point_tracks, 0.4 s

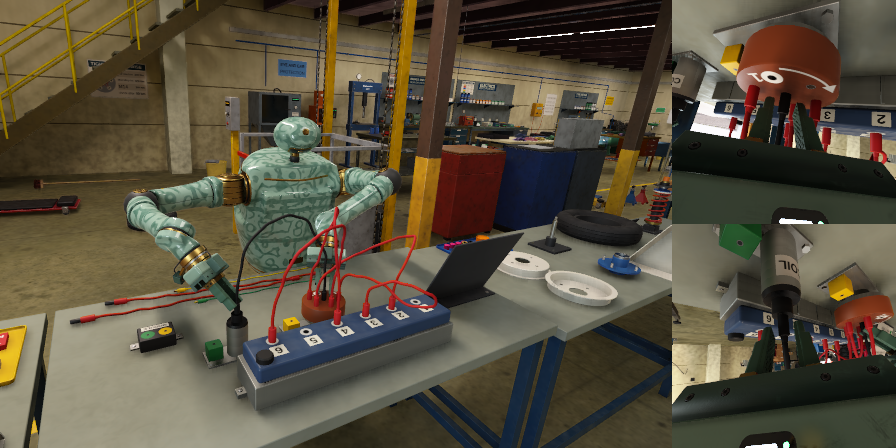R -246 187 955, 65 76 4, 17 -20 96, 25. L -32 185 1107, -5 89 -46, 100 6 2, 25. Base. Camera 627, 6 -95 -31
0: (199.4, 263.2, 0.950)
1: (228.5, 304.7, 0.933)
2: (236.5, 297.4, 0.977)
10: (325.8, 249.8, 1.162)
11: (331.5, 289.9, 1.107)
12: (315.3, 289.0, 1.106)
base: (0.000, 0.000, 0.000)

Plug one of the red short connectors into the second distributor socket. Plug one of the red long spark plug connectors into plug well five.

0: (198.1, 262.8, 0.949)
1: (227.2, 304.4, 0.932)
2: (235.2, 297.1, 0.976)
10: (326.0, 249.2, 1.164)
11: (331.7, 289.2, 1.109)
12: (315.4, 288.3, 1.108)
